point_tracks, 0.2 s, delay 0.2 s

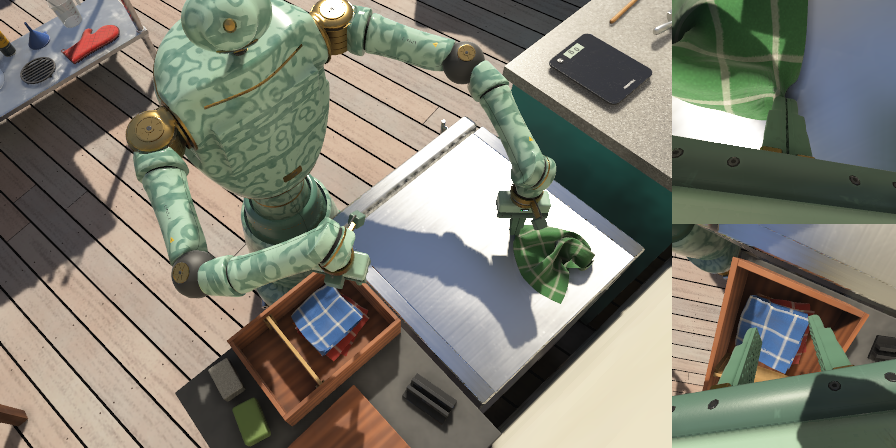R 20 108 1078, 15 35 93, 96 19 -22, 50. L 437 13 1273, 9 60 80, -99 -2 13, 0. Base. Camera 1177, -10 -48 -87
0: (336.2, 258.4, 0.967)
1: (328.3, 271.5, 1.086)
2: (360.9, 278.7, 1.070)
10: (523.6, 196.9, 1.177)
11: (509.6, 228.2, 1.274)
12: (518.1, 228.3, 1.271)
base: (0.000, 0.000, 0.000)

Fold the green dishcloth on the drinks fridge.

0: (336.4, 258.5, 0.967)
1: (328.5, 271.5, 1.086)
2: (361.1, 278.8, 1.070)
10: (521.3, 196.0, 1.175)
11: (507.3, 227.1, 1.272)
12: (515.9, 227.2, 1.270)
